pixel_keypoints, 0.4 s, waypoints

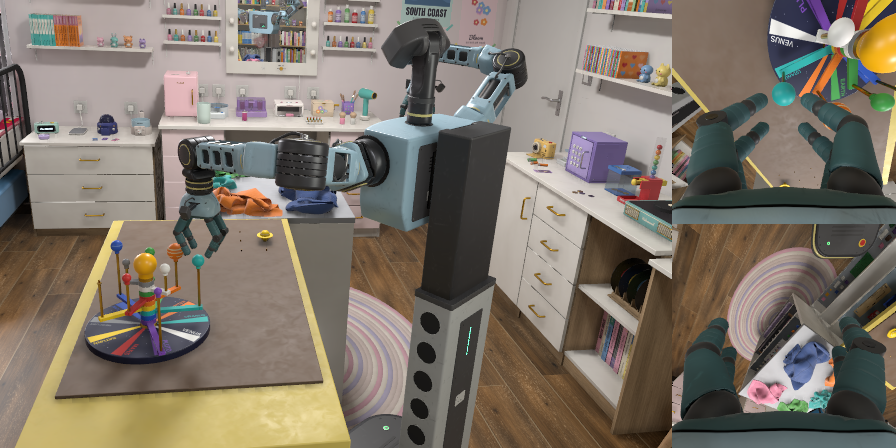R 267 -348 2051, -5 93 36, -67 24 -71, 112, tips 19 -66 131, 19 66 131, -19 66 131, -19 -66 131. L -304 53 1398, -6 93 36, -98 -12 16, 33, tips 19 25 131, 19 -25 131, -19 -25 131, -19 25 131. Base. Camera 766, 5 -93 -36

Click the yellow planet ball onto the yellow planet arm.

R583287500590339500568345500i500500500m500500500 L373423528365495528382500525t500500500i500500500m500501500r500499500 B500500500
